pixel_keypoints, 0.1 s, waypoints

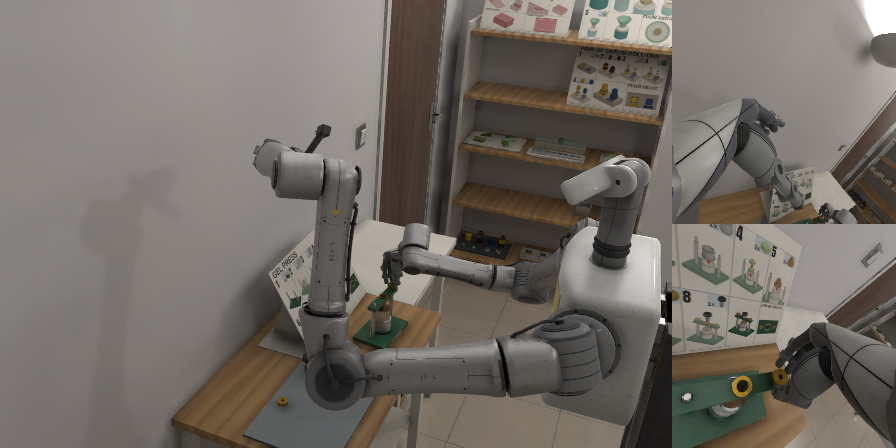R 174 182 2124, -2 90 44, -33 -42 84, 25, tips 15 30 134, 26 71 135, 6 70 135, -11 46 60. L -73 -123 1341, 38 6 92, 85 38 -37, 104, tips 9 10 133, 25 -112 135, 7 -113 135, -11 -113 131. Base. Camera 1252, 3 -90 -44

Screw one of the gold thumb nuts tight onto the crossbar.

R557535500563589503547582496t499498500i500503500m500503500r500500501 L433391502 B500500500
